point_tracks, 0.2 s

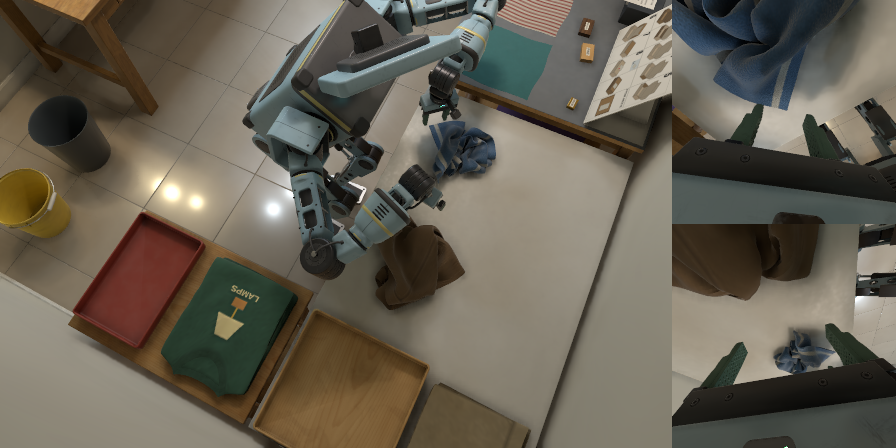R 254 -82 1513, 24 10 96, -79 -55 26, 110. L 326 -347 1725, 4 38 92, -96 26 -6, 56. Base. Camera 1543, -4 -37 -93
0: (419.1, 187.7, 1.397)
1: (441.7, 206.8, 1.496)
2: (404.1, 182.7, 1.530)
10: (439.0, 95.9, 1.614)
11: (422.8, 120.7, 1.723)
12: (444.7, 115.0, 1.728)
base: (0.000, 0.000, 0.000)

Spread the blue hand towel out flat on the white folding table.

0: (419.5, 188.1, 1.397)
1: (442.2, 206.6, 1.496)
2: (404.4, 182.7, 1.529)
10: (439.0, 95.7, 1.614)
11: (422.8, 120.5, 1.722)
12: (444.8, 114.9, 1.727)
